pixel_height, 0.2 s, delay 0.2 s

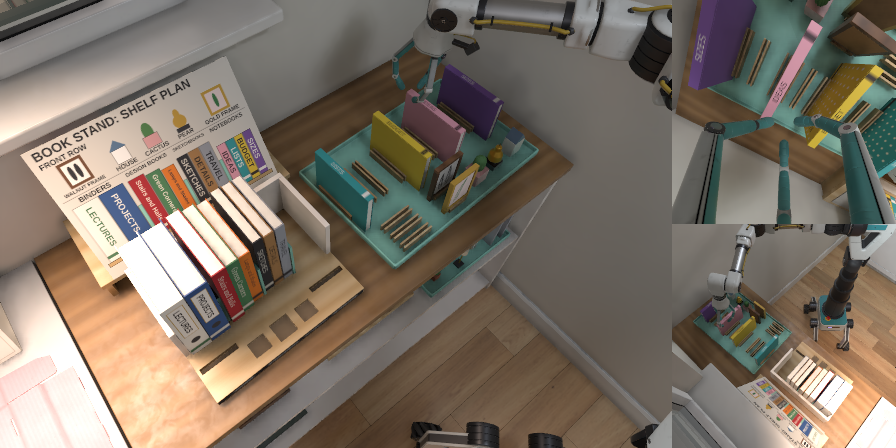R 181 824 873, -13 99 11, -77 -3 -64, 35, tips 0 -24 200, 21 12 200, -21 12 199. Base. Camera 1007, 0 85 52, 100 0 0

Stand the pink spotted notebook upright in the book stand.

R415086167500499496500t500500500i500500500m500500501 B500500500
